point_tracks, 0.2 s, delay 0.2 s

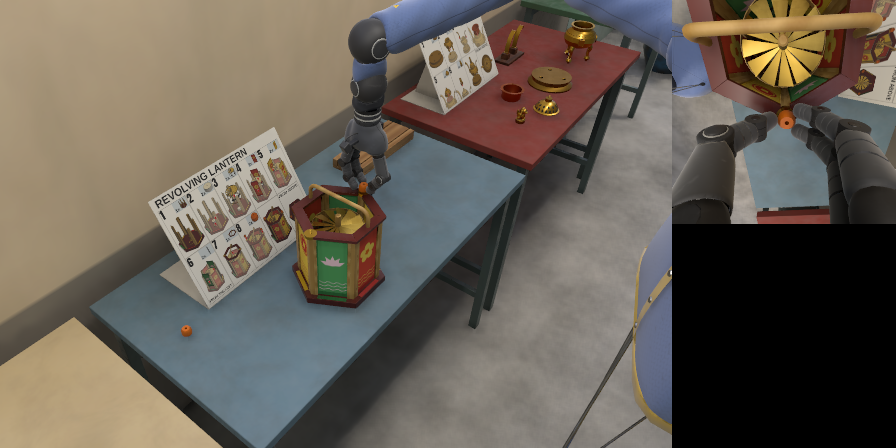R 70 -98 1392, 0 75 66, -70 -47 54, 19, tips 0 -20 176, 15 21 178, -15 21 178. Base. Camera 1078, 0 -76 -65
0: (365.5, 140.7, 1.313)
1: (369.6, 186.0, 1.382)
2: (358.1, 179.2, 1.402)
3: (0.000, -0.020, 0.176)
4: (0.015, 0.021, 0.178)
5: (-0.015, 0.021, 0.178)
base: (0.000, 0.000, 0.000)

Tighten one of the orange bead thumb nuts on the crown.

0: (365.7, 140.2, 1.314)
1: (372.2, 184.5, 1.386)
2: (355.6, 179.9, 1.400)
3: (0.000, -0.023, 0.176)
4: (0.015, 0.022, 0.178)
5: (-0.015, 0.024, 0.178)
